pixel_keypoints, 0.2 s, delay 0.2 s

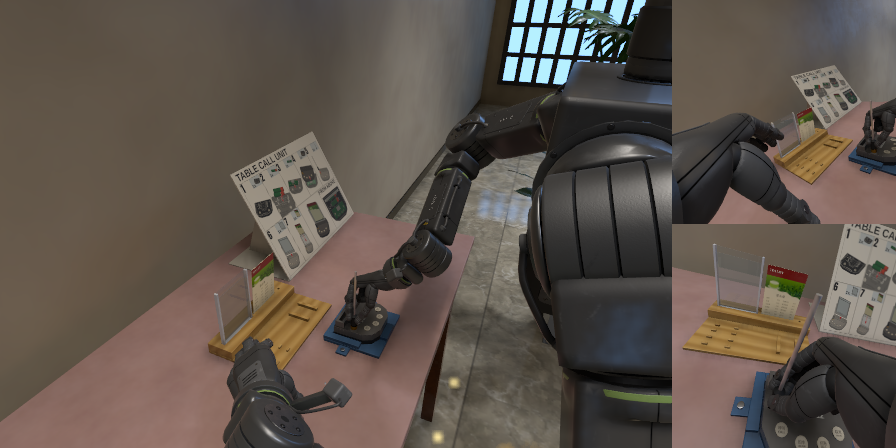R 38 188 852, -31 94 15, -71 -33 62, 5, tips 13 30 105, 21 46 106, 5 49 105, -8 36 47, -18 35 43. L -72 205 570, 22 42 88, 59 66 -46, 81, tips 13 10 103, 18 -89 104, 3 -89 105, -11 -90 102, -24 -88 86. Base. Camera 630, 0 -88 -47

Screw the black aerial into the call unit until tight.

R536554501523641499512630503t499498500i499504500m500504500r500500500l500500500 L411705501 B500500500
